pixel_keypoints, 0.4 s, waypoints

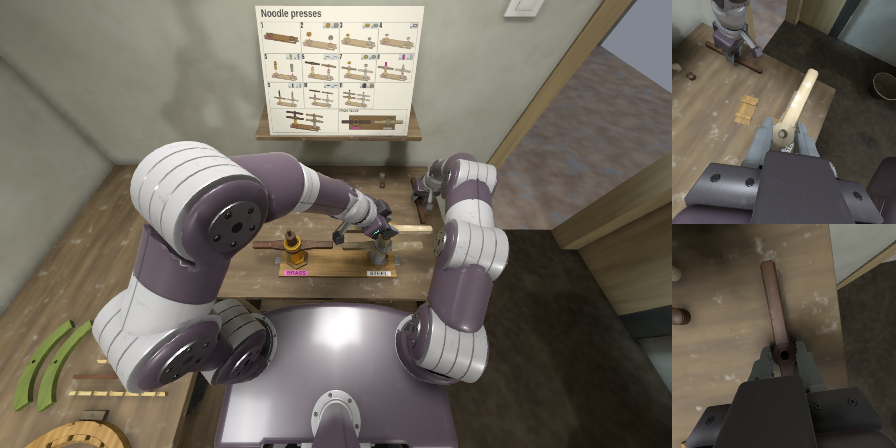R 341 -109 949, 1 27 96, 100 1 -1, 34. L 144 6 621, 63 25 74, 30 80 -52, 32. Base. Head 0 57. Camera 759, 0 -54 -84

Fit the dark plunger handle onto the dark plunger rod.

R592441501575459501585459501 L527486511554514514548495505 B500500500 E499500
